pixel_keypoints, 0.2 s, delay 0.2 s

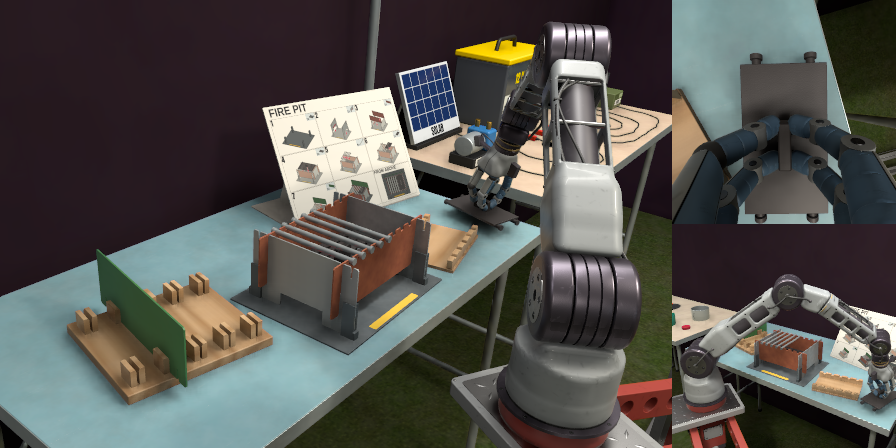R 355 -57 1650, -23 77 60, 80 -21 57, 5, tips 18 -10 146, 18 11 146, -18 11 146, -18 -10 146. Base. Camera 681, 6 -90 -42

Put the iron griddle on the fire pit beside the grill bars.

R655364457633431460638429458t500531481i500460472m500460472r500541471 B500500500
